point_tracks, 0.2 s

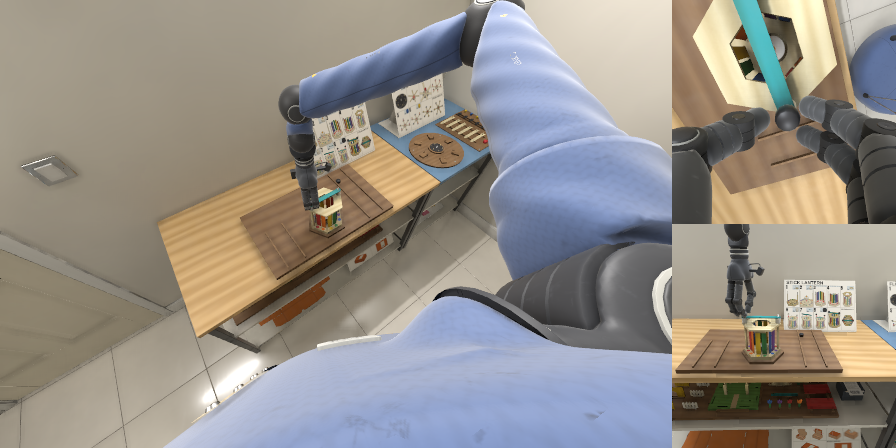R -97 -92 883, 0 56 83, 21 81 -55, 25, tips 0 -25 176, 15 23 178, -15 23 178. Base. Head -20 55. Camera 887, 0 -57 -82
0: (305.7, 174.9, 0.783)
1: (308.2, 193.9, 0.895)
2: (310.0, 203.0, 0.870)
3: (0.000, -0.025, 0.176)
4: (0.015, 0.023, 0.178)
5: (-0.015, 0.023, 0.178)
base: (0.000, 0.000, 0.000)
head: (-0.346, 0.962)

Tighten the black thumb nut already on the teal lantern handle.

0: (305.3, 175.0, 0.782)
1: (305.4, 194.7, 0.892)
2: (311.9, 202.3, 0.871)
head: (-0.344, 0.961)
